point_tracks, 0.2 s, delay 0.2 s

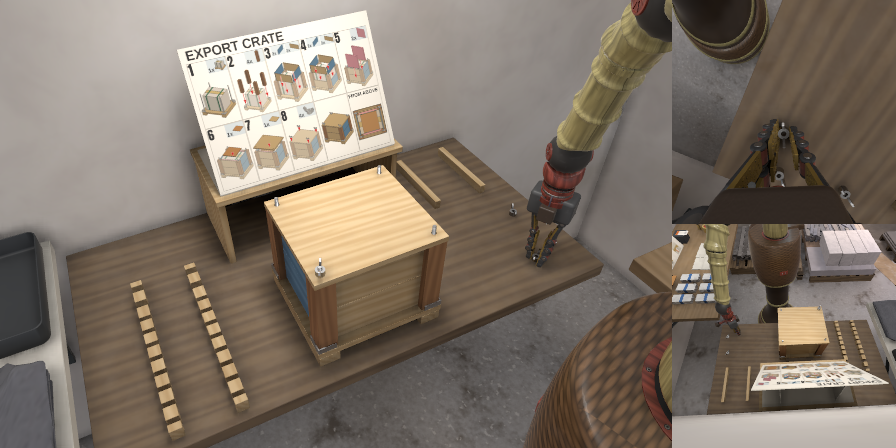R 461 66 1247, 2 74 67, -81 -38 45, 16. Base. Camera 917, -3 -74 -67
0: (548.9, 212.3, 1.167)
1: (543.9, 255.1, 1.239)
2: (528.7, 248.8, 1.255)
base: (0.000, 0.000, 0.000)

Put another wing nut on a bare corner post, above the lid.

0: (549.4, 209.5, 1.162)
1: (541.0, 251.4, 1.237)
2: (532.3, 247.8, 1.246)
